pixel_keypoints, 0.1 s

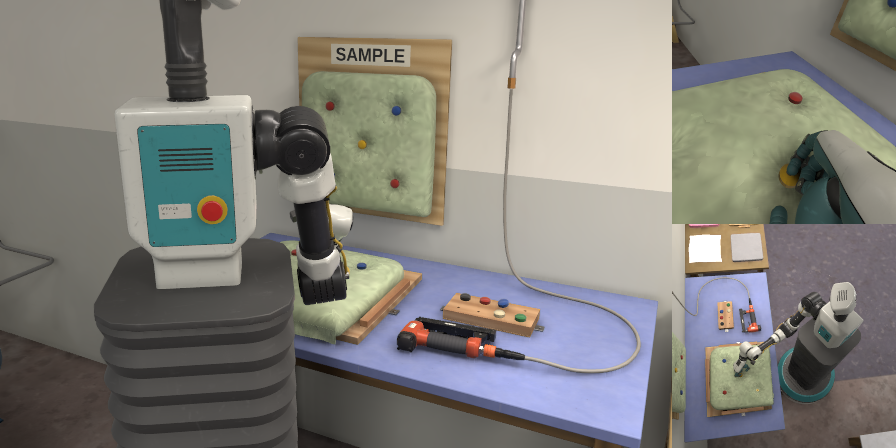R -81 138 1760, -33 91 23, -4 -25 97, 20, tips 16 21 106, 18 70 104, 6 43 74, -10 40 66, -21 40 60. Base. Camera 749, -1 -95 -32

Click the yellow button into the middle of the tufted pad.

R484520501469585497470577501t500500500i498507506m500500500l500500500
